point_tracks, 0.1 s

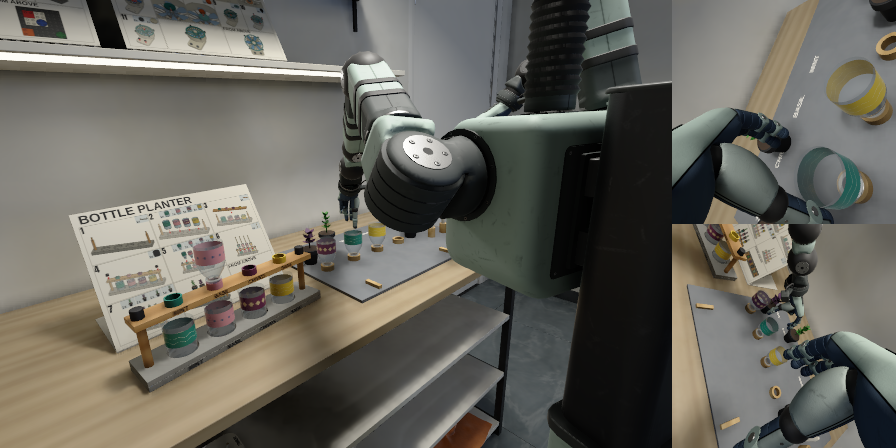R 377 -188 885, 5 96 28, -96 -3 28, 81, tips 13 -10 103, 18 89 104, 3 90 105, -11 90 102. L 48 -9 1049, 5 96 28, 17 27 -95, 74, tips 13 4 105, 20 -83 105, 5 -83 105, -8 -34 55. Base. Camera 1218, -5 -96 -28
0: (485.6, 99.8, 0.851)
1: (503.6, 148.9, 0.871)
2: (461.2, 149.9, 0.899)
3: (0.013, -0.010, 0.103)
4: (0.018, 0.089, 0.104)
5: (0.003, 0.090, 0.105)
6: (-0.011, 0.090, 0.102)
10: (349.2, 180.8, 1.016)
11: (354.2, 224.2, 1.004)
12: (347.7, 216.2, 1.094)
13: (0.013, 0.004, 0.105)
14: (0.020, -0.083, 0.105)
15: (0.005, -0.083, 0.105)
16: (-0.008, -0.034, 0.055)
base: (0.000, 0.000, 0.000)

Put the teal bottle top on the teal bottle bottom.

0: (485.5, 99.8, 0.851)
1: (503.6, 148.9, 0.871)
2: (461.2, 149.9, 0.899)
10: (349.4, 181.9, 1.017)
11: (354.3, 225.2, 1.006)
12: (347.9, 217.3, 1.094)
13: (0.013, 0.002, 0.105)
14: (0.020, -0.081, 0.105)
15: (0.005, -0.081, 0.105)
